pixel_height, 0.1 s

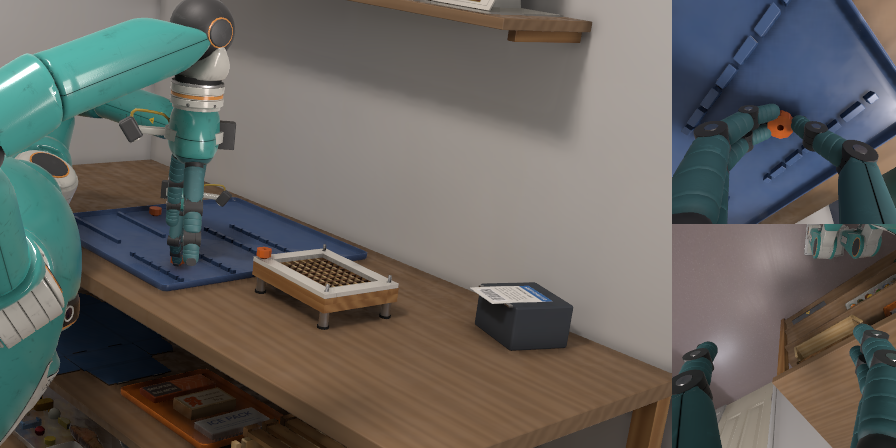R -133 368 1245, 0 100 0, -20 0 98, 126, tips 0 -75 146, 12 74 147, -12 74 147. L -215 613 1925, -1 100 0, -14 0 -99, 14, tips 0 15 144, 12 -12 145, -12 -19 146. Base. Camera 637, 3 26 96, 99 -11 0

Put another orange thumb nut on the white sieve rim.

L179253027500500500486t500479489i500514494m500521492 B500500500
